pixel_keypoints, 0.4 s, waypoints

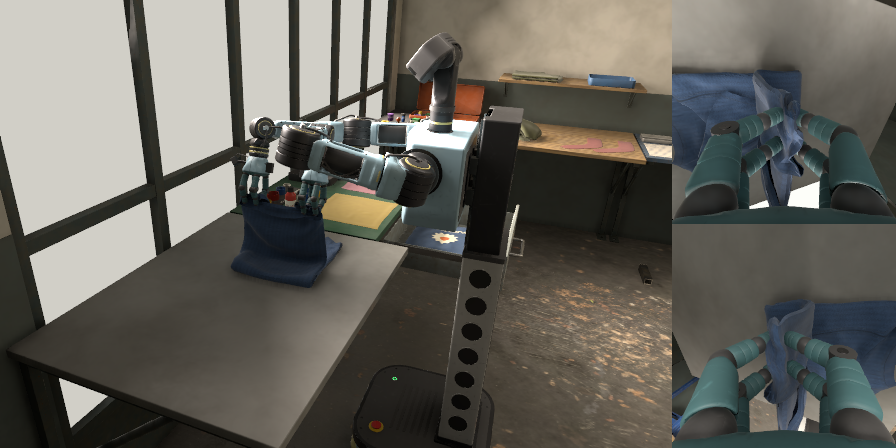R -255 -71 1572, -15 98 9, 33 -4 94, 2, tips 19 -12 129, 19 7 127, -19 9 128, -19 -9 129. L -73 -39 1513, -13 99 8, -30 3 -95, 1, tips 18 11 128, 19 -7 127, -19 -7 127, -19 11 130. Base. Camera 1512, 3 -91 -40

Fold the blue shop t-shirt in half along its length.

R421403499415461502417461496t500523487i500470479m500468477r500534475 L480415498474476501476476496t500479488i500529479m500531477r500463473 B500500500
